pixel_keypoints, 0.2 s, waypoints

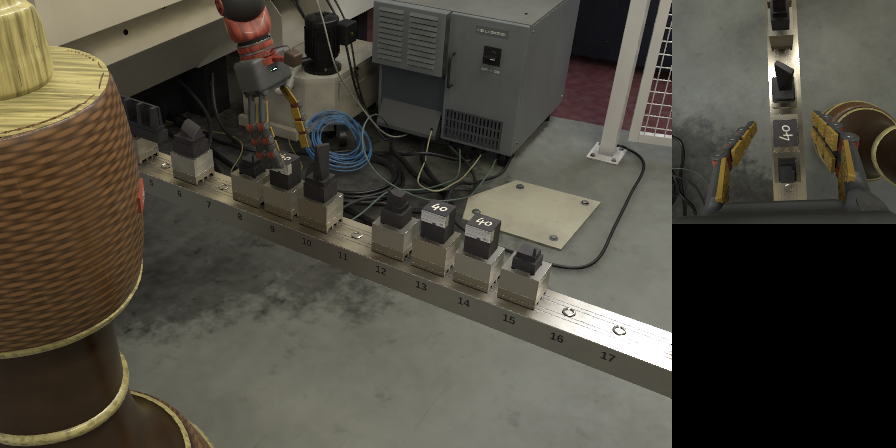R -87 -137 1391, 27 89 37, -56 46 -69, 88. Base. Camera 1378, 0 -84 -55

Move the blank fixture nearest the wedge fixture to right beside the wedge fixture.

R427298506464374506429408506 B500500500
